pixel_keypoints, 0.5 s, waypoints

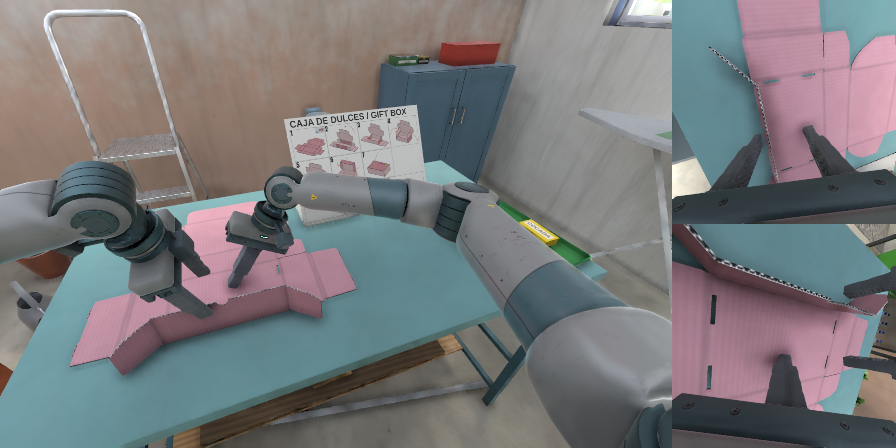R -231 129 651, -52 77 37, -79 -26 -56, 0. L -249 125 537, 9 59 80, -31 -75 58, 76. Base. Head -21 37. Camera 1312, 0 -80 -61

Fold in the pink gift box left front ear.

R420532511403591511395589512 L326539439363566447363635429 B500500500
